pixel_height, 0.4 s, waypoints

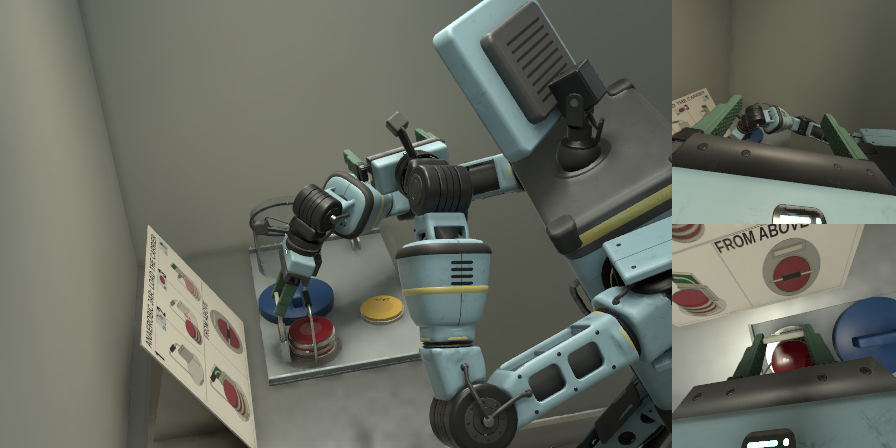R -204 968 1549, -45 89 -7, -15 0 99, 52. L 20 586 1361, -32 7 95, 94 -7 32, 110. Base. Camera 1098, -5 46 88, 100 10 0

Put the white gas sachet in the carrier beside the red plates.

R278301128500500500497 L384147511500500500500 B499500500
